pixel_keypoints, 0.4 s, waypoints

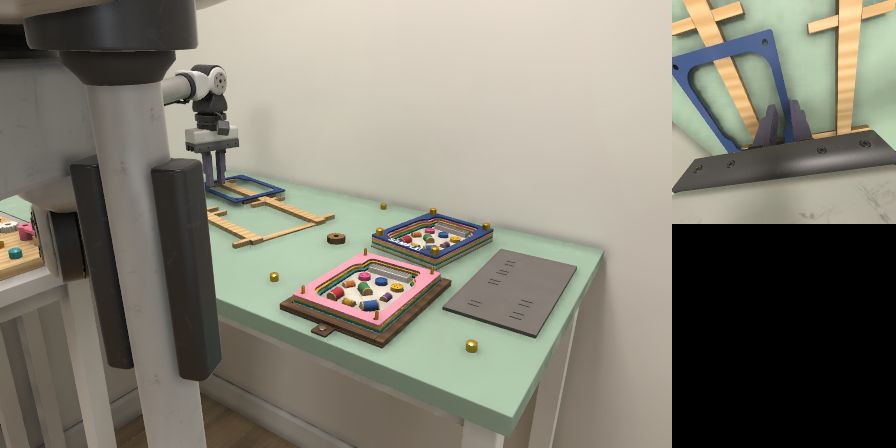R -280 -103 1211, -1 94 34, -73 23 -65, 19. Base. Camera 371, 1 -94 -35

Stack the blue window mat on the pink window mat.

R377370505388444505373448505 B500500500
